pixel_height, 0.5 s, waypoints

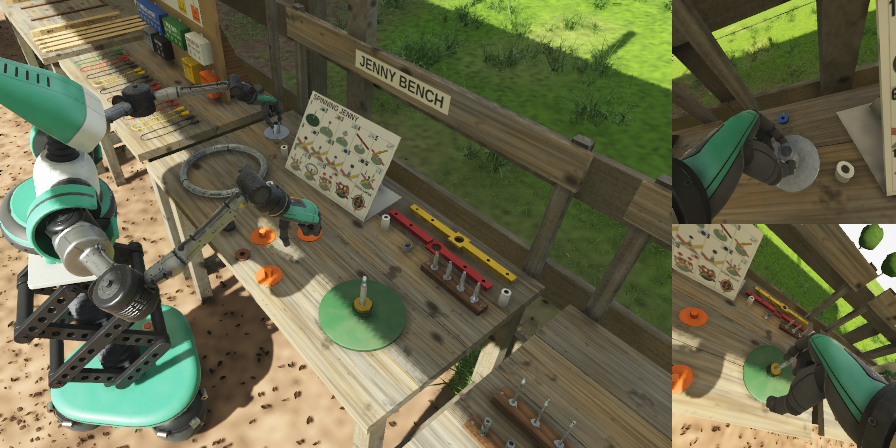R -79 797 837, 0 100 0, 87 0 49, 42, tips 15 7 125, 15 86 125, 6 43 74, -10 41 65, -21 39 59. L -231 978 1660, 27 94 -18, -60 2 -80, 12, tips 14 -27 124, 15 -64 125, 7 -44 66, -10 -40 59, -21 -40 53. Base. Camera 1081, 0 67 74, 100 0 0

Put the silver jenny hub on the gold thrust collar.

R301235284500500500499t500500500i500500500m500500500r500500500l500500500 L269133132500497500488t504480494i503519493m500499497r499498498l500498497 B500500500
